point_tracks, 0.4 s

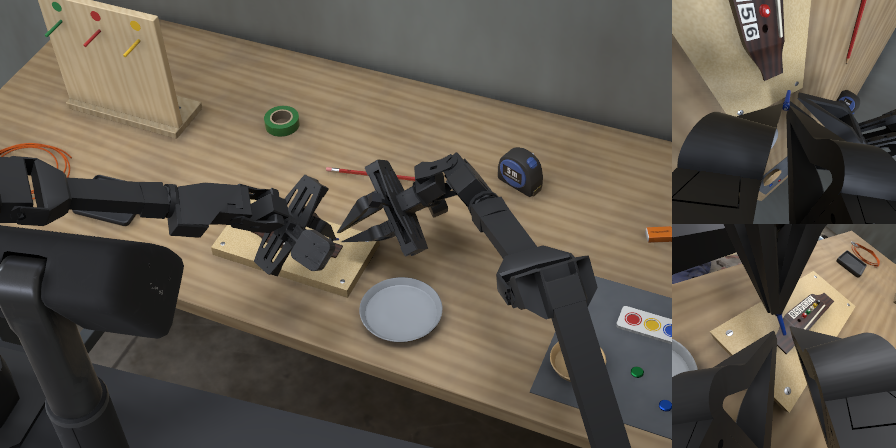R 18 15 1718, -79 45 41, -39 -90 21, 14. L -10 24 1694, 62 24 75, 51 -85 -15, 6. Camera 1314, -8 -69 -72
0: (411.1, 197.5, 1.669)
1: (351.2, 243.0, 1.715)
2: (342.4, 223.0, 1.722)
10: (276.3, 219.5, 1.604)
11: (333.0, 231.4, 1.692)
12: (324.4, 245.7, 1.696)

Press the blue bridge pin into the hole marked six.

0: (440.3, 179.7, 1.647)
1: (381.7, 232.8, 1.691)
2: (366.8, 200.0, 1.702)
10: (277.7, 185.4, 1.611)
11: (320.8, 219.2, 1.703)
12: (316.2, 230.7, 1.696)
